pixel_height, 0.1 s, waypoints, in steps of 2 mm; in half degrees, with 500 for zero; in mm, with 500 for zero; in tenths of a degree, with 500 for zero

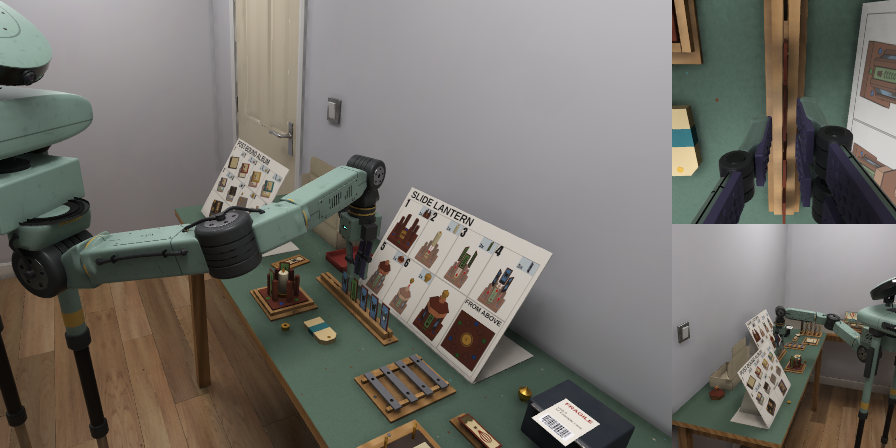R 80 512 923, -1 100 0, 86 1 51, 16. Base. Camera 1438, 2 39 92, 100 -6 0

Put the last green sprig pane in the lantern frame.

R354276453500499499500 B500500500
